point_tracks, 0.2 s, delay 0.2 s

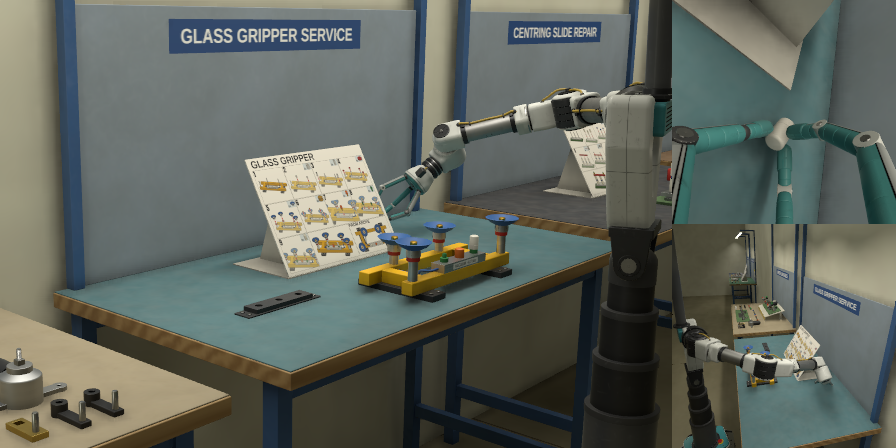R 108 -16 2793, -75 65 -11, -56 -54 62, 16, tips 0 -19 199, 8 5 199, -12 8 199. Base. Camera 618, 2 -98 -21
0: (404.9, 189.7, 2.807)
1: (377.0, 220.8, 2.782)
2: (369.5, 213.9, 2.805)
3: (0.000, -0.019, 0.199)
4: (0.008, 0.005, 0.199)
5: (-0.012, 0.008, 0.199)
base: (0.000, 0.000, 0.000)

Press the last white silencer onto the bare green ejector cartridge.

0: (420.9, 167.1, 2.736)
1: (397.4, 203.6, 2.725)
2: (392.3, 200.3, 2.738)
3: (0.000, -0.014, 0.197)
4: (0.005, 0.003, 0.198)
5: (-0.007, 0.002, 0.197)
